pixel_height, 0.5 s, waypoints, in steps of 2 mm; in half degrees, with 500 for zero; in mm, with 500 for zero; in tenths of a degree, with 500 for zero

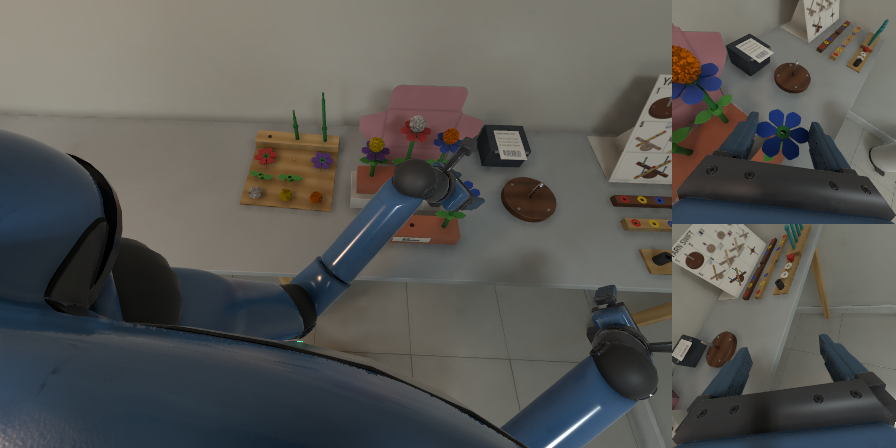R 561 642 157, 65 58 49, 39 30 -87, 94. L 290 592 422, 69 63 36, 46 0 -89, 69. Base. Camera 1604, 0 87 49, 100 0 0

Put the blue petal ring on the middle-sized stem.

R620314481 L463191502500500500497 B500500500
